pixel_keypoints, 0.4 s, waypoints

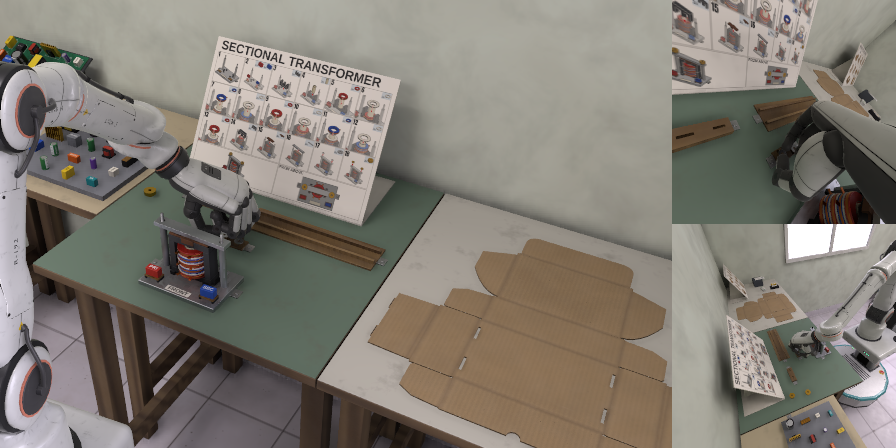R -216 27 1465, -2 81 58, 99 -5 11, 0, tips 25 52 154, 26 82 156, 9 61 100, -14 57 89, -30 56 81. Base. Camera 899, 5 -81 -58

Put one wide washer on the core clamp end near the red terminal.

R385440499384519499394518499t500502500i500499499m500501496r500501496l500501497 B500500500
